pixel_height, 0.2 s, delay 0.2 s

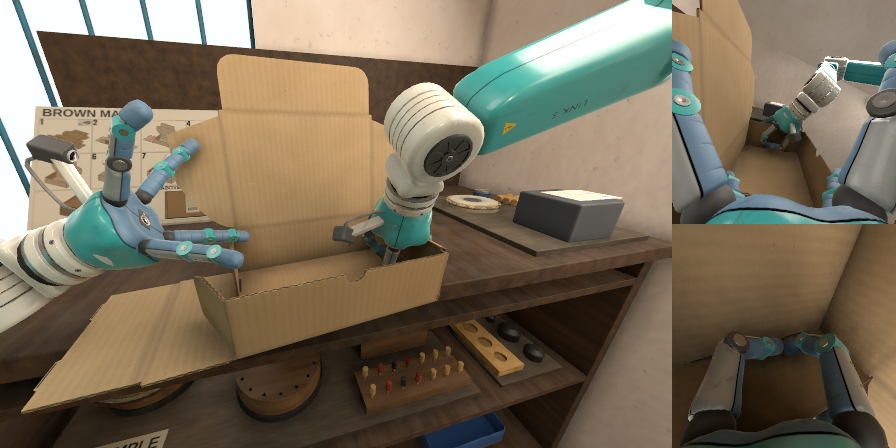R 88 181 350, 1 85 52, 32 -50 80, 22, tips 0 -10 118, 9 0 118, 0 25 121, -21 0 119. L -128 56 256, 87 -34 35, -7 -80 -60, 126, tips 0 94 108, 94 0 110, 0 -93 111, -91 0 113. Base. Head -5 21. Camera 203, 0 35 94, 100 0 0

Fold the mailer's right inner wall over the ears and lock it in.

R393253019497501513484t500499501i498500499m500495498r501500500 L219196139496500500500t500500500i503500498m500489483r497500496
